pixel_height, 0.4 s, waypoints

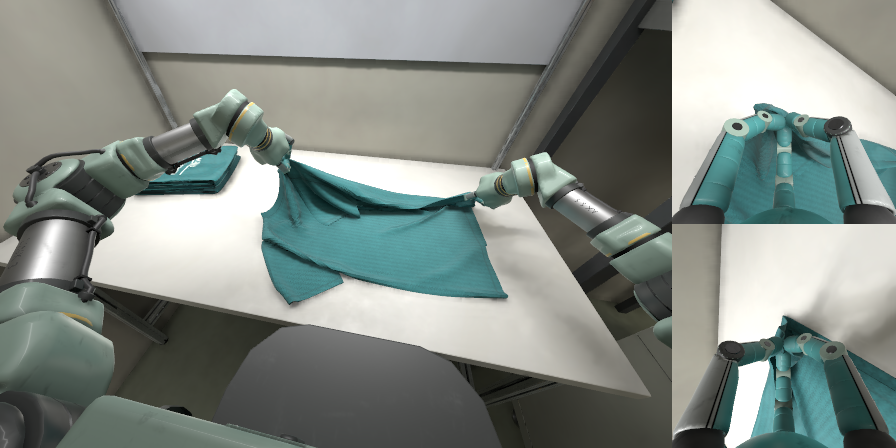R 440 430 561, 13 74 66, -34 66 -67, 2, tips 0 -10 143, 8 3 143, -8 4 143. L -147 315 587, 13 71 70, 61 -61 51, 1, tips 0 10 143, 5 -4 142, -7 -4 142. Base. Camera 492, 0 70 72, 100 0 0

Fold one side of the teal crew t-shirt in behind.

R473202045496499501522t500522485i471485475m529484475 L284163146501500499523t500477484i474516476m528515475 B500500500
